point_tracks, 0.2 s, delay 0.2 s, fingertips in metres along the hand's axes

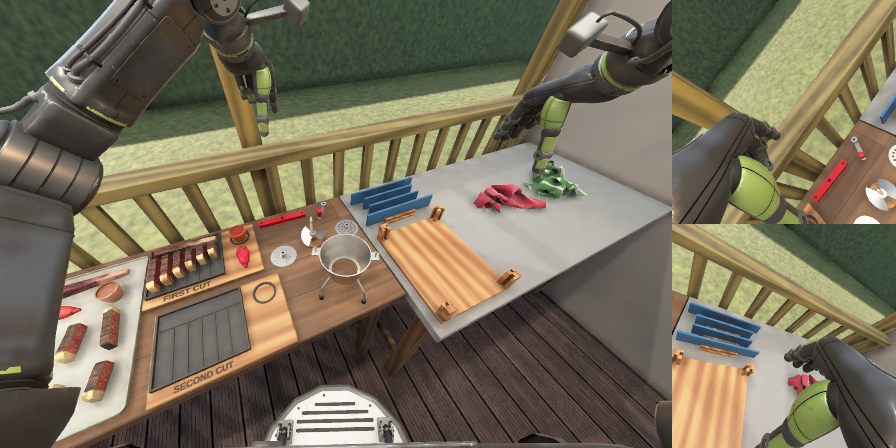R 332 -137 412, 0 69 72, -2 -72 69, 96, tips 15 -12 123, 21 106 124, 4 106 125, -13 107 122, -28 104 102. L -137 -220 471, 0 69 72, 2 72 -69, 72, tips 15 12 123, 15 -105 124, 6 -44 75, -10 -40 68, -21 -39 64. Base. Camera 560, 0 -69 -72
0: (566.4, 69.4, 0.326)
1: (538.3, 164.8, 0.372)
2: (501.1, 133.3, 0.453)
3 thumb: (0.015, -0.012, 0.123)
4 index: (0.021, 0.106, 0.124)
5 middle: (0.004, 0.106, 0.125)
6 ring: (-0.013, 0.107, 0.122)
7 little: (-0.028, 0.104, 0.102)
10: (253.7, 43.6, 0.384)
11: (264.3, 126.1, 0.439)
12: (272.4, 108.6, 0.503)
13 thumb: (0.015, 0.012, 0.123)
14 index: (0.015, -0.105, 0.124)
15 middle: (0.006, -0.044, 0.075)
16 ring: (-0.010, -0.040, 0.068)
17 little: (-0.021, -0.039, 0.064)
base: (0.000, 0.000, 0.000)

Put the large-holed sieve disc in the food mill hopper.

0: (566.3, 69.5, 0.326)
1: (538.2, 164.9, 0.372)
2: (501.1, 133.2, 0.453)
10: (253.7, 44.0, 0.385)
11: (264.5, 126.2, 0.440)
12: (272.4, 109.0, 0.502)
13 thumb: (0.015, 0.010, 0.124)
14 index: (0.015, -0.102, 0.125)
15 middle: (0.007, -0.044, 0.075)
16 ring: (-0.010, -0.040, 0.067)
17 little: (-0.021, -0.039, 0.059)
